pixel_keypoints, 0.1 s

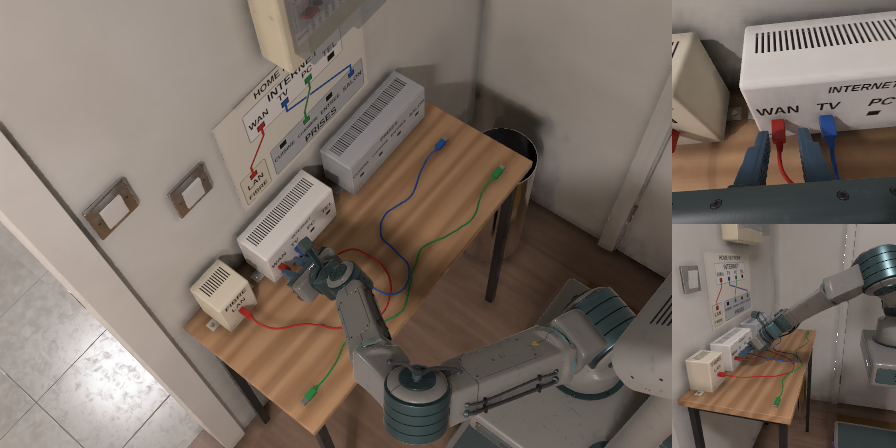R -91 93 1676, -53 -9 85, 63 -70 32, 27. Base. Camera 1574, -10 -48 -87

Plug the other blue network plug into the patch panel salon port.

R499561494464558495480536495 B500500500
